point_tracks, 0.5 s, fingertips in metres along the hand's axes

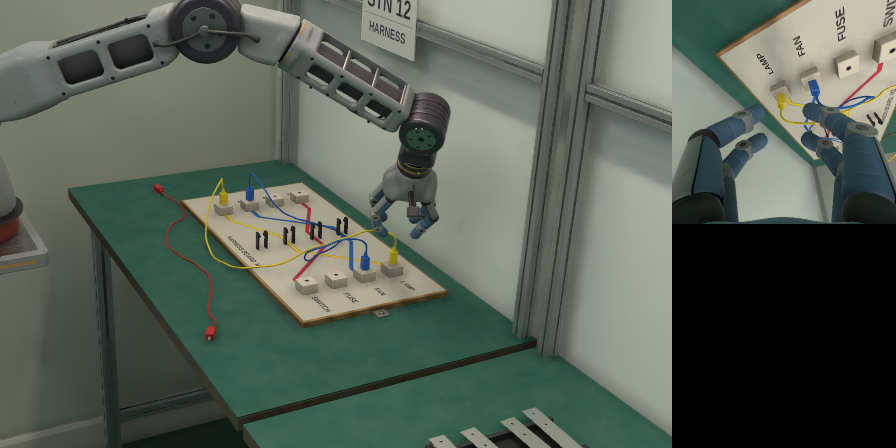R 114 -1 1762, -12 64 76, -99 -6 -10, 40, tips 18 -28 147, 18 28 147, -18 27 146, -18 -28 146. Base. Camera 817, 4 -92 -39
0: (409.7, 177.7, 1.671)
1: (414.5, 223.6, 1.765)
2: (381.8, 221.6, 1.759)
3 thumb: (0.018, -0.028, 0.147)
4 index: (0.018, 0.028, 0.147)
5 middle: (-0.018, 0.027, 0.146)
6 ring: (-0.018, -0.028, 0.146)
base: (0.000, 0.000, 0.000)

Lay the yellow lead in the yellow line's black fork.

0: (410.1, 176.2, 1.670)
1: (427.3, 223.0, 1.766)
2: (369.3, 219.4, 1.756)
3 thumb: (0.018, -0.057, 0.150)
4 index: (0.018, 0.058, 0.150)
5 middle: (-0.018, 0.058, 0.149)
6 ring: (-0.018, -0.058, 0.150)
